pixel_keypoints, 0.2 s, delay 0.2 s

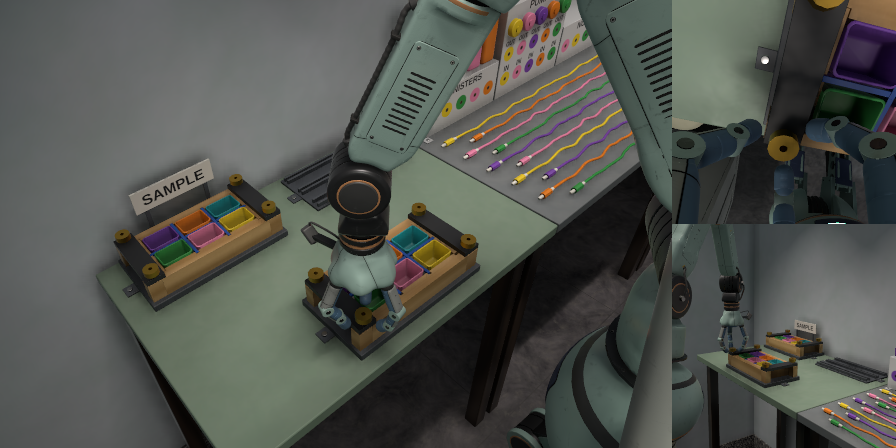R 41 131 799, 5 74 67, 92 -30 26, 43, tips 0 -29 146, 26 14 146, -26 15 146. Base. Camera 1496, -5 -74 -67

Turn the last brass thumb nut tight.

R525546501520659481533607518t500500500i500500500m500500500
